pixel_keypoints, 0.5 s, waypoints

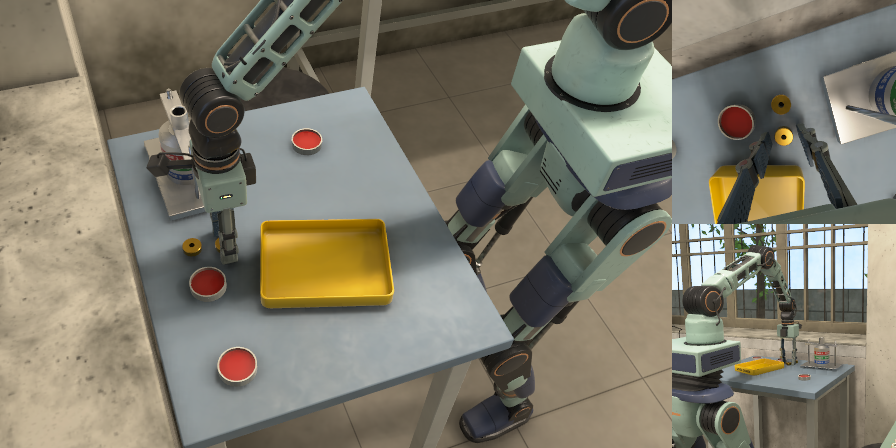R -175 23 1133, -6 63 77, -32 -75 58, 45. Base. Camera 929, 5 -63 -78

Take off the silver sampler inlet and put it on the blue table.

R377370433382482437383432442 B500500500
